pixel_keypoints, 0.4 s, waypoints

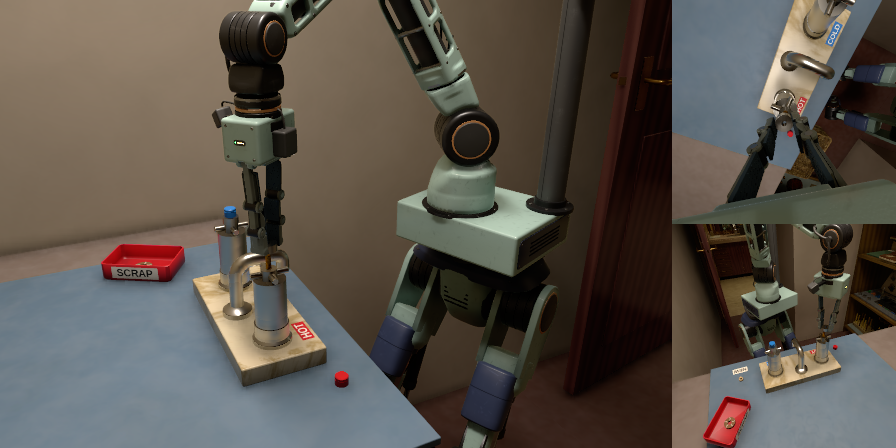R -103 17 876, 1 92 39, 46 -35 82, 27. Base. Camera 581, 0 -92 -39

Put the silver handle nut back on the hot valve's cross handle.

R425400505430519517429512494
